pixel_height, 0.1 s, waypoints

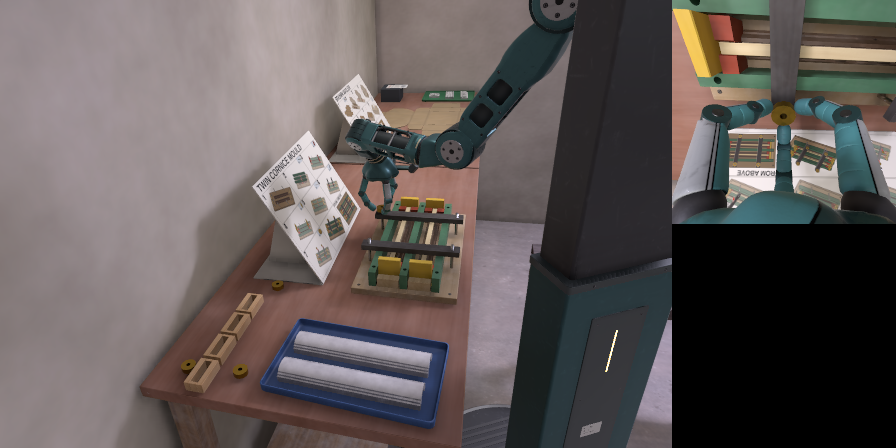R 83 610 1220, 0 100 0, -69 0 -72, 30, tips 0 -24 150, 20 12 151, -20 11 151. Base. Camera 701, -4 47 88, 100 8 0

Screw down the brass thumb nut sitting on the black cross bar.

R381206091501426501503t500500501i502501501m498501501 B500500500
